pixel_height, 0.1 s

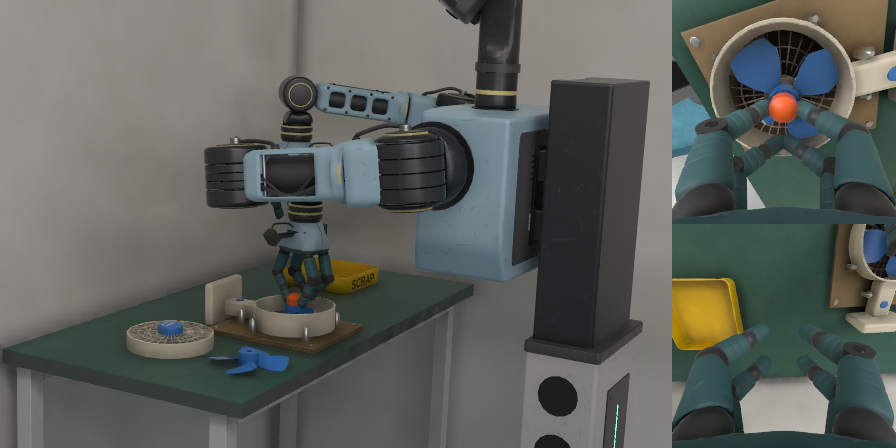R -65 356 2084, 0 100 0, -51 0 -86, 26, tips 19 -21 131, 19 21 131, -19 21 131, -19 -21 131. L -39 469 1878, 0 100 0, -73 0 68, 18, tips 18 16 130, 19 -18 130, -19 -5 126, -19 5 126. Base. Camera 532, 1 18 98, 100 -4 0

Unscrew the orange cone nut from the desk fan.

R293210176500500500501t500500500i500500500m500500500r500501500 L300294063500472500485t501472485i500543471m500528480r500472479 B500500500
